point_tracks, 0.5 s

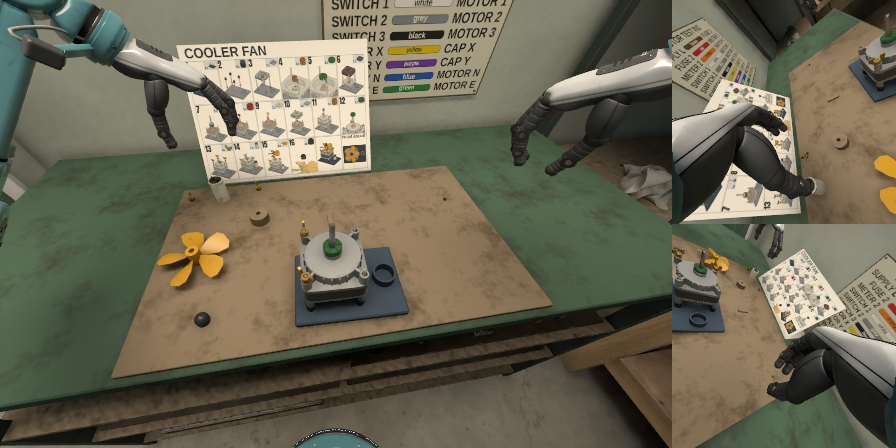R 288 -91 348, 0 67 75, -71 -52 47, 24, tips 15 28 125, 23 66 126, 6 67 126. L -233 -156 424, 0 67 74, -86 38 -34, 84, tips 15 1 124, 24 -96 125, 6 -100 125. Base. Head 0 48. Camera 400, 0 -67 -74
0: (608.3, 61.2, 0.258)
1: (555.6, 165.6, 0.337)
2: (521.6, 153.2, 0.358)
3: (0.015, 0.028, 0.125)
4: (0.023, 0.066, 0.126)
5: (0.006, 0.067, 0.126)
10: (164.4, 49.9, 0.335)
11: (167.2, 140.5, 0.406)
12: (230.5, 125.4, 0.442)
13: (0.015, 0.001, 0.124)
14: (0.024, -0.096, 0.125)
15: (0.006, -0.100, 0.125)
base: (0.000, 0.000, 0.000)
head: (0.000, 0.838)

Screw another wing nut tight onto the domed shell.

0: (608.2, 61.3, 0.258)
1: (555.5, 165.6, 0.337)
2: (521.6, 153.2, 0.358)
3: (0.015, 0.027, 0.125)
10: (220.9, 92.5, 0.433)
11: (225.7, 155.4, 0.514)
12: (253.9, 149.9, 0.529)
13: (0.015, -0.023, 0.124)
14: (0.024, -0.072, 0.125)
15: (0.006, -0.077, 0.125)
